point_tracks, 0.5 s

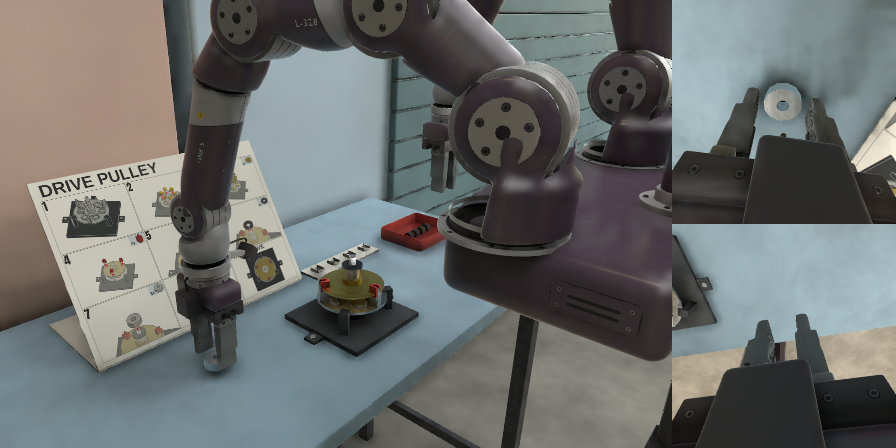R 209 -78 1051, -1 93 36, 67 -26 69, 25. L -183 191 816, 1 93 36, -73 -24 64, 49. Base. Camera 1344, 0 -93 -36
0: (447.4, 121.2, 1.007)
1: (436.0, 185.2, 1.035)
2: (448.3, 180.4, 1.066)
10: (206.8, 278.2, 0.773)
11: (201.1, 340.8, 0.838)
12: (227.9, 358.3, 0.794)
base: (0.000, 0.000, 0.000)

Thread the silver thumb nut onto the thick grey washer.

0: (447.6, 121.2, 1.007)
1: (436.2, 185.3, 1.035)
2: (448.5, 180.4, 1.066)
10: (208.0, 286.5, 0.777)
11: (201.9, 348.0, 0.842)
12: (228.7, 366.0, 0.798)
